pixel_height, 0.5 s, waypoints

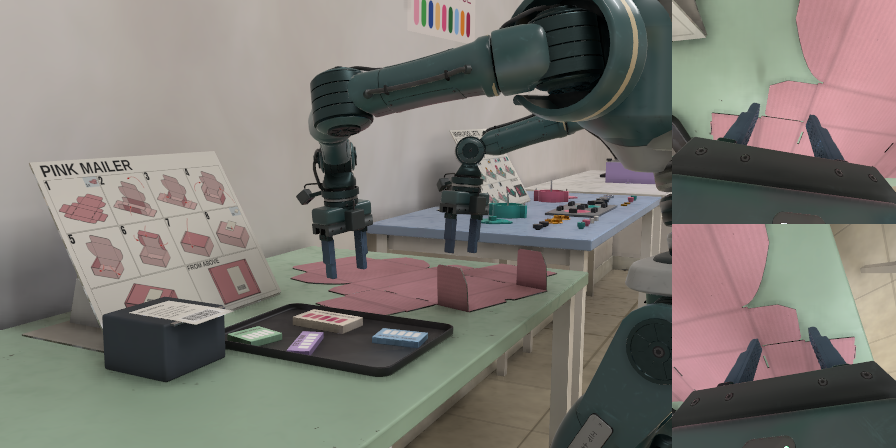R 269 279 1629, -8 99 -8, 75 11 65, 66. L 18 278 1411, 8 99 7, 75 -11 65, 66. Base. Camera 326, 0 14 99, 100 1 0

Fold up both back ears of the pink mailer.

R457264011500500500500 L350285010500500500500 B500500500
